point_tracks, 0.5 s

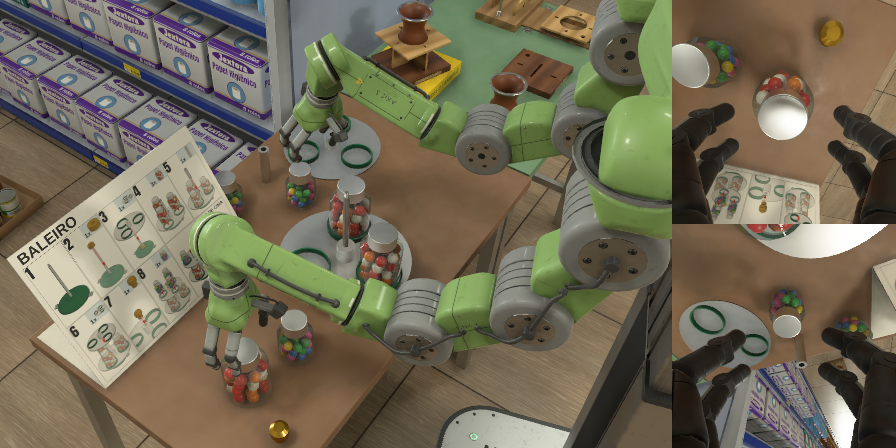R -51 -166 1509, -16 47 87, -82 42 -38, 66, tips 18 -41 147, 18 41 147, -18 41 147, -18 -41 147. L -161 196 1240, 0 68 73, -36 69 -63, 87, tips 19 51 146, 18 -52 146, -18 -52 147, -18 52 147. Base. Camera 1197, 0 -68 -73
0: (318.1, 105.5, 1.404)
1: (327.6, 133.3, 1.525)
2: (292.1, 149.5, 1.492)
3: (0.018, -0.041, 0.147)
4: (0.018, 0.041, 0.147)
5: (-0.018, 0.041, 0.147)
6: (-0.018, -0.041, 0.147)
10: (231.3, 296.5, 1.152)
11: (224.4, 366.0, 1.206)
12: (252.6, 315.6, 1.274)
13: (0.019, 0.051, 0.146)
14: (0.018, -0.052, 0.146)
15: (-0.018, -0.052, 0.147)
16: (-0.018, 0.052, 0.147)
base: (0.000, 0.000, 0.000)

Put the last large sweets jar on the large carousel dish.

0: (281.1, 106.5, 1.507)
1: (282.2, 125.5, 1.632)
2: (251.9, 143.8, 1.591)
4: (0.018, 0.042, 0.147)
6: (-0.018, -0.042, 0.147)
10: (231.6, 296.8, 1.151)
11: (224.6, 366.5, 1.205)
12: (253.0, 315.6, 1.274)
13: (0.019, 0.052, 0.146)
base: (0.000, 0.000, 0.001)
